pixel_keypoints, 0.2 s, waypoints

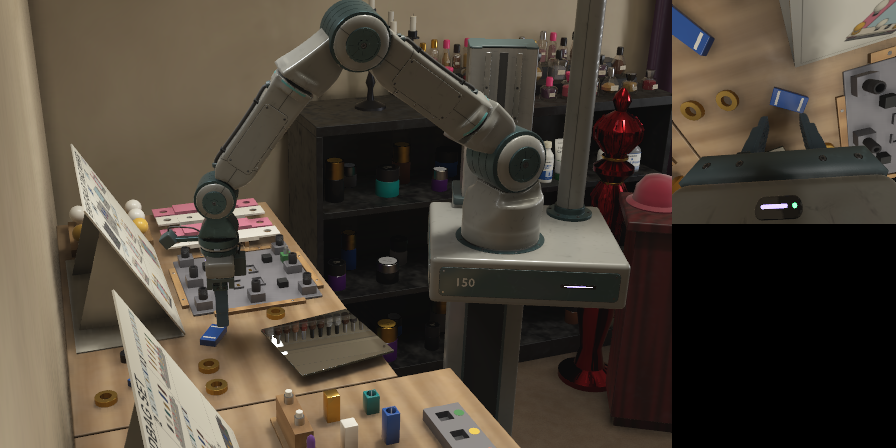R -203 159 1507, 0 93 37, -14 -37 92, 44. Base. Camera 760, 0 -93 -37

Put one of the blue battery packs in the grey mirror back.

R379537502391639505375618500 B500500500
